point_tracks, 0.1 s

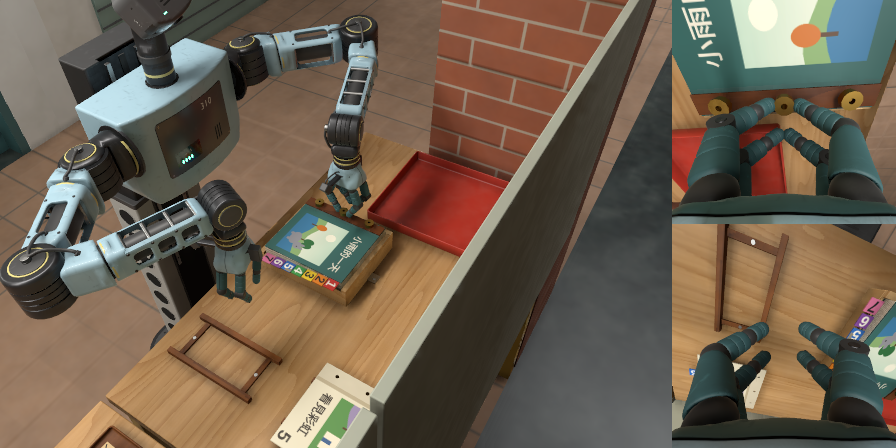R -184 122 1146, 5 70 71, 25 -70 67, 30, tips 19 -23 131, 19 23 131, -19 23 131, -19 -24 131. L 30 -44 1379, 4 70 71, -79 -41 45, 16, tips 18 16 131, 19 -16 131, -19 -7 128, -19 6 128. Base. Camera 1048, -5 -70 -71
0: (231.5, 243.7, 1.060)
1: (237.7, 294.5, 1.129)
2: (246.6, 275.1, 1.163)
3: (0.019, -0.023, 0.131)
4: (0.019, 0.023, 0.131)
5: (-0.019, 0.023, 0.131)
6: (-0.019, -0.024, 0.131)
10: (346.0, 165.5, 1.293)
11: (341.4, 201.5, 1.387)
12: (353.5, 207.4, 1.371)
13: (0.018, 0.016, 0.131)
14: (0.019, -0.016, 0.131)
15: (-0.019, -0.007, 0.128)
16: (-0.019, 0.006, 0.128)
base: (0.000, 0.000, 0.000)

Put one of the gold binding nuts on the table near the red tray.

0: (231.4, 243.8, 1.060)
1: (237.5, 294.5, 1.129)
2: (246.5, 275.1, 1.163)
10: (341.1, 164.5, 1.296)
11: (338.6, 203.5, 1.382)
12: (347.4, 203.4, 1.381)
13: (0.018, 0.009, 0.129)
14: (0.019, -0.005, 0.127)
15: (-0.019, -0.005, 0.127)
16: (-0.019, 0.004, 0.127)
